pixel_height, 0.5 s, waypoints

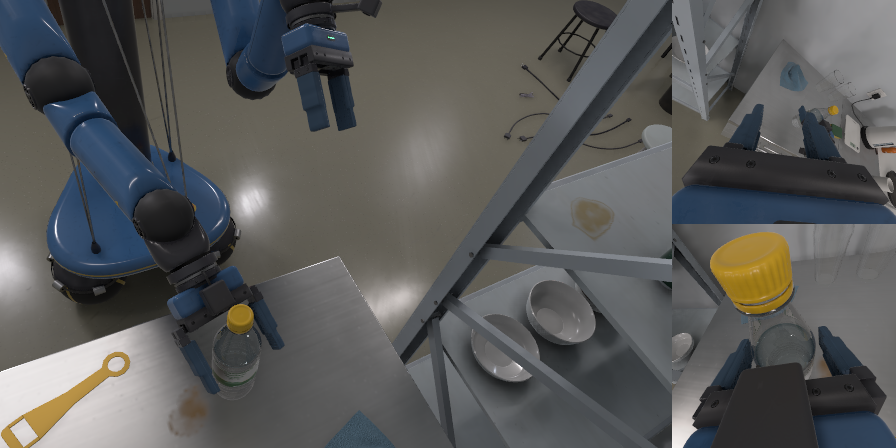R 7 662 270, 58 47 -67, -76 0 -65, 94. L 88 454 545, 33 59 -74, -67 -40 -63, 56. Camera 763, 16 77 62, 98 -20 0

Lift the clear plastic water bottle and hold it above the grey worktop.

R243361099500500500460 L332120309
